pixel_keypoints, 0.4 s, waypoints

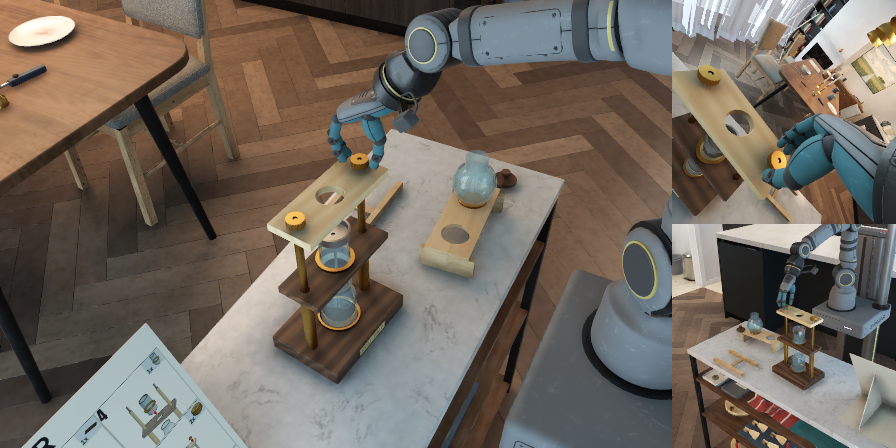R 31 -93 873, 7 73 68, -88 -27 38, 33, tips 13 17 105, 17 62 106, 3 62 105. Base. Camera 843, -5 -72 -69

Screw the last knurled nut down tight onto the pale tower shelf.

R517285499539387522504409478t500500500i500500500m500500500 B500500500
